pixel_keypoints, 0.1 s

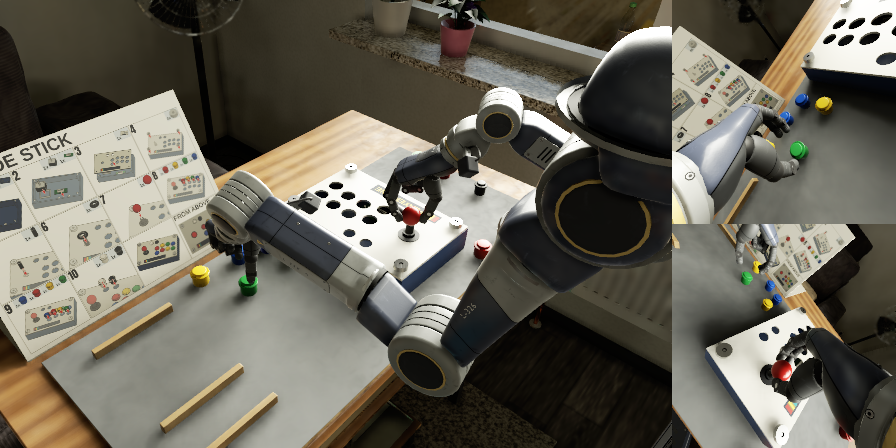R 134 -17 999, -1 79 62, -95 -20 24, 25, tips 15 26 124, 24 66 125, 6 68 125, -10 40 59, -21 40 53. L -149 66 943, -2 78 62, 32 60 -74, 45, tips 15 -17 124, 24 -77 125, 7 -77 125, -10 -40 66, -22 -39 59. Base. Camera 715, 2 -78 -62

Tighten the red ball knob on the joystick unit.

R581397499580488497567478502t503517495i498492498m499491497r500501499l500501499 L405472500415574502407540498t500500500i500500500m500500500r500500500l500500499 B500500500
